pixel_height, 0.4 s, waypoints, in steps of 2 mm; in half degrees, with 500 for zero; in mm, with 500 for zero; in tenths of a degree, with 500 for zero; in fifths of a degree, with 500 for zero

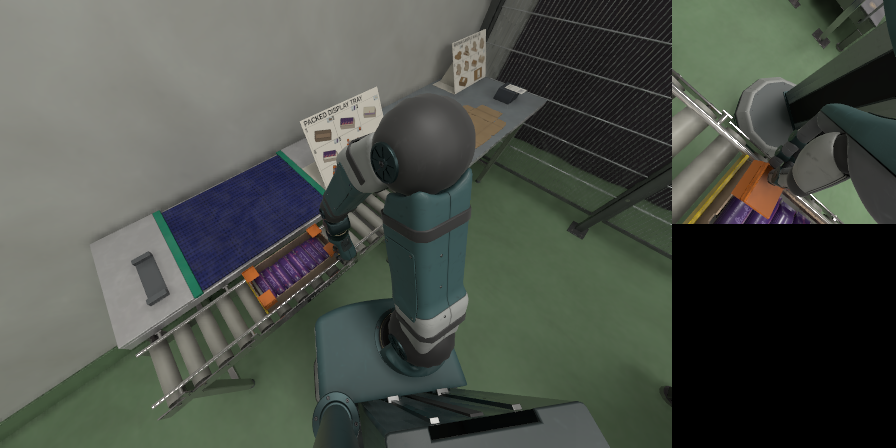R 5 690 355, -33 89 32, 58 46 -68, 0, tips 13 39 124, 21 52 126, 4 53 126. Base. Head -7 56. Camera 1607, 0 83 56, 100 0 0

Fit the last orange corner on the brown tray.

R335250457500499500500t502511496i499492497m500497499 B499500500
